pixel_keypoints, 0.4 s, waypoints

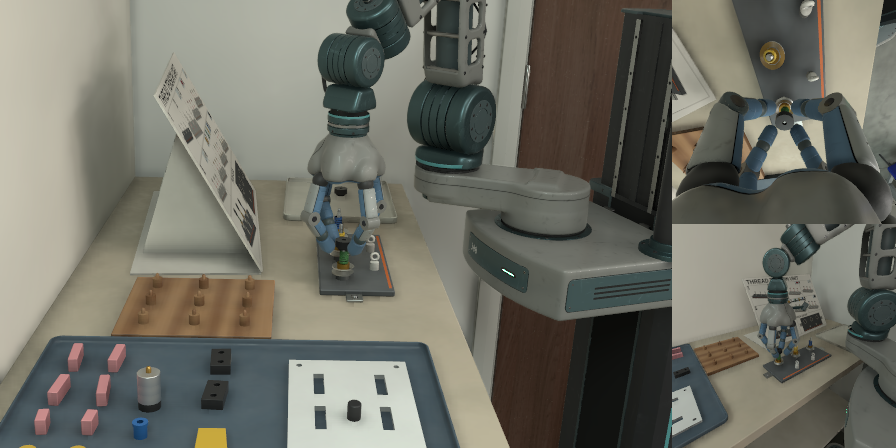R 11 21 1297, -4 95 32, 58 28 -76, 34, tips 0 -27 157, 27 0 158, 0 26 158, -27 0 157. Base. Camera 504, 4 -95 -32

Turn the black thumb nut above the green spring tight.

R510402500487518486527522515t500499500i500500500m500500500r500500500 B500500500
